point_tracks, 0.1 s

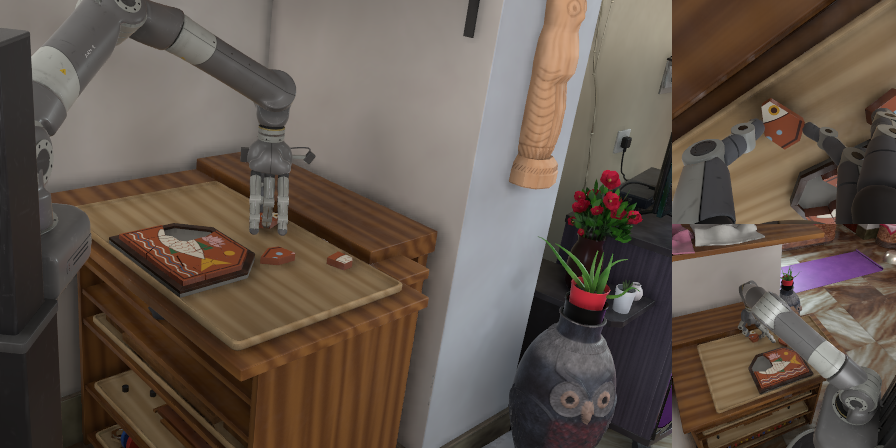R -161 -25 1730, -10 93 35, 13 36 -92, 52, tips 0 -39 176, 30 116 164, 0 36 178, -30 113 166. Base. Camera 706, 10 -92 -38
0: (268.4, 161.8, 1.689)
1: (264.3, 206.6, 1.764)
2: (265.7, 217.4, 1.697)
3: (0.000, -0.039, 0.176)
4: (0.030, 0.116, 0.164)
5: (0.000, 0.036, 0.178)
6: (-0.030, 0.113, 0.166)
base: (0.000, 0.000, 0.000)

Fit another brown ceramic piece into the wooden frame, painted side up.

0: (265.7, 153.4, 1.676)
1: (259.3, 199.7, 1.744)
2: (264.7, 208.3, 1.694)
3: (0.000, -0.035, 0.175)
4: (0.030, 0.112, 0.167)
5: (0.000, 0.030, 0.176)
6: (-0.030, 0.108, 0.169)
